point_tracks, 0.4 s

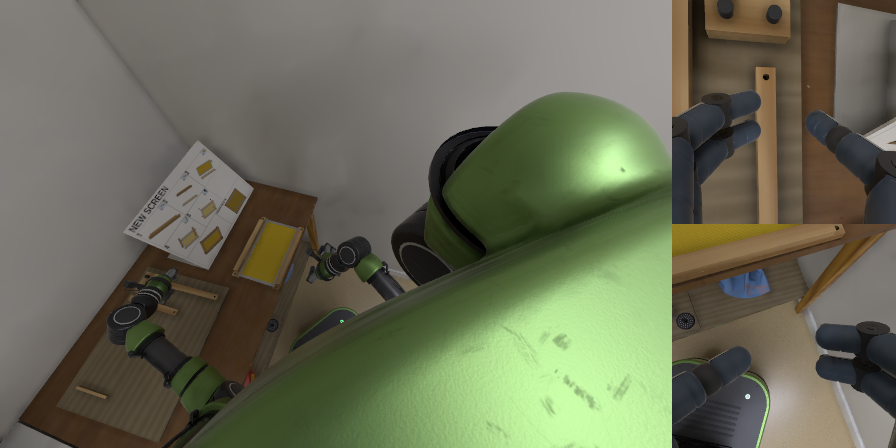R -70 133 808, -37 0 93, 54 -82 21, 40, tips 0 -29 130, 12 28 130, -12 28 131. L -585 211 790, -36 10 93, 32 -92 23, 31, tips 0 24 145, 12 -24 146, -12 -24 146. Base. Head -37 62. Camera 1688, 0 -47 -88
0: (326.8, 265.8, 0.697)
1: (310.9, 266.9, 0.802)
2: (320.1, 252.7, 0.815)
3: (0.000, -0.029, 0.130)
4: (0.012, 0.028, 0.130)
5: (-0.012, 0.028, 0.131)
10: (156.1, 288.7, 0.679)
11: (172.5, 275.9, 0.796)
12: (165.5, 290.0, 0.784)
13: (0.000, 0.024, 0.145)
14: (0.012, -0.024, 0.146)
15: (-0.012, -0.024, 0.146)
base: (0.000, 0.000, 0.000)
head: (-0.644, 1.082)

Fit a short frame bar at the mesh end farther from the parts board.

0: (326.6, 266.0, 0.697)
1: (310.7, 267.0, 0.802)
2: (320.0, 252.8, 0.815)
4: (0.012, 0.027, 0.130)
10: (128.6, 297.8, 0.682)
11: (152.8, 292.5, 0.800)
12: (143.9, 307.1, 0.779)
13: (0.000, 0.025, 0.146)
14: (0.012, -0.023, 0.147)
15: (-0.012, -0.024, 0.147)
